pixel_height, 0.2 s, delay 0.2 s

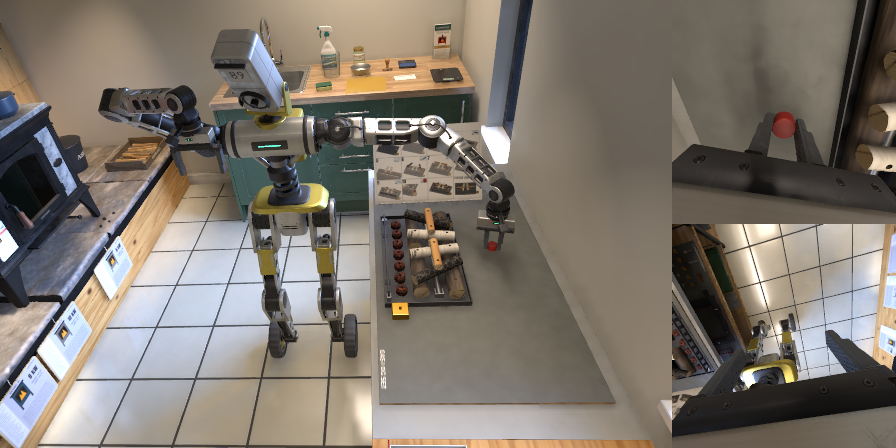R -440 606 1120, 0 100 0, -100 0 6, 110. L 424 964 1119, 0 100 0, -95 0 31, 29. Base. Camera 1037, -5 60 80, 100 9 0

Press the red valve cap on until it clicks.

R201169431 L483229160500504501471 B500500500
